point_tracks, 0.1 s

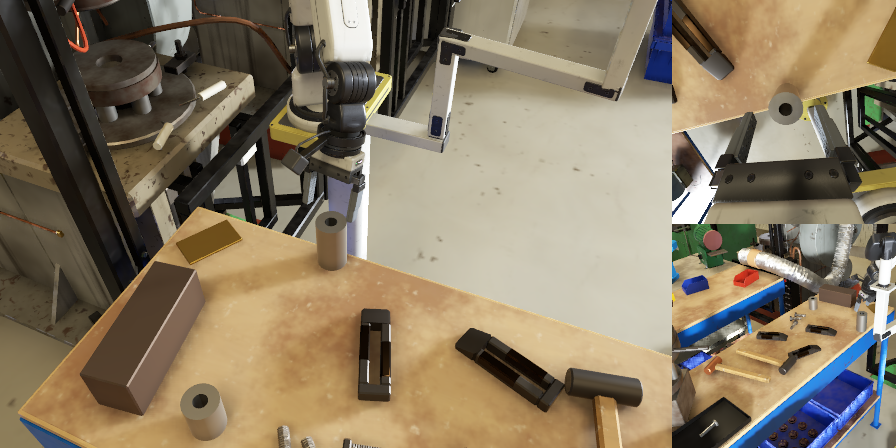R -9 -30 868, -14 85 50, -85 -37 38, 68. Camera 726, -2 -70 -71
0: (340.9, 129.3, 0.808)
1: (353.8, 213.6, 0.851)
2: (305.2, 193.2, 0.885)

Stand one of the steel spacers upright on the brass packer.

0: (340.8, 131.0, 0.810)
1: (353.7, 215.0, 0.853)
2: (305.3, 194.6, 0.887)
